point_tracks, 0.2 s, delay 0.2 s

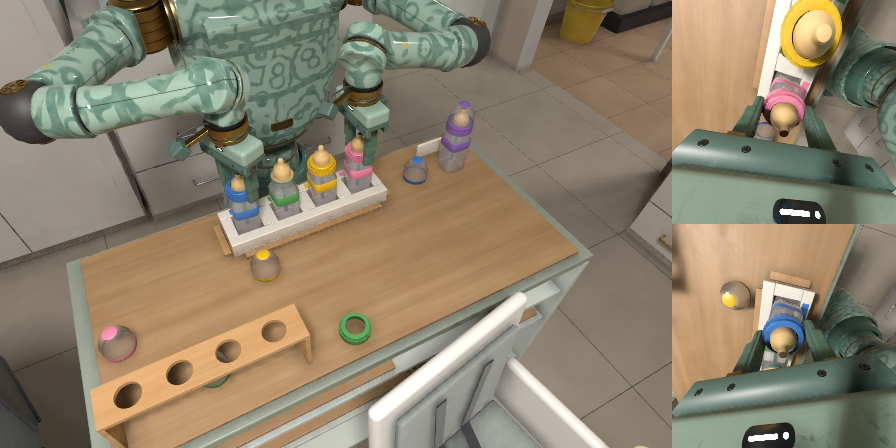R -174 -66 829, -1 65 76, -79 -47 40, 54. L 46 -147 905, -1 65 76, -51 -65 56, 54. Base. Camera 725, 0 -65 -76
0: (227.7, 133.5, 0.738)
1: (253.7, 195.6, 0.814)
2: (224.9, 177.9, 0.844)
10: (361.2, 96.4, 0.814)
11: (348.3, 138.4, 0.926)
12: (368.5, 159.5, 0.884)
base: (0.000, 0.000, 0.000)

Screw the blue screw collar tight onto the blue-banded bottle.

0: (227.4, 134.3, 0.738)
1: (236.8, 201.3, 0.806)
2: (242.1, 173.9, 0.852)
10: (361.6, 96.5, 0.815)
11: (349.6, 139.4, 0.925)
12: (368.4, 159.0, 0.885)
